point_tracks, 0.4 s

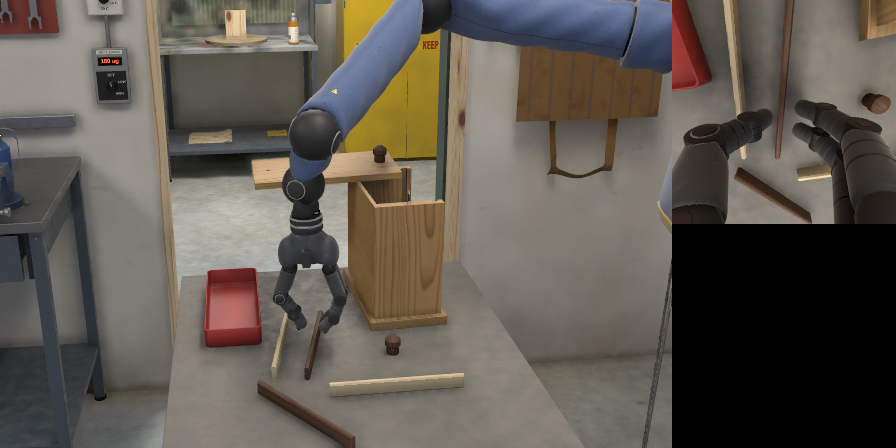R -42 177 1632, 6 94 33, 100 -3 -8, 23, tips 0 -24 177, 15 21 178, -15 22 178. Base. Camera 797, -1 -94 -34
0: (308.1, 258.0, 1.593)
1: (301.1, 317.6, 1.634)
2: (323.8, 317.1, 1.631)
3: (0.000, -0.024, 0.177)
4: (0.015, 0.021, 0.178)
5: (-0.015, 0.022, 0.178)
base: (0.000, 0.000, 0.000)

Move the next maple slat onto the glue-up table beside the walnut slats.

0: (315.2, 205.7, 1.598)
1: (307.9, 266.6, 1.638)
2: (330.2, 265.8, 1.636)
3: (0.000, -0.023, 0.177)
4: (0.015, 0.022, 0.178)
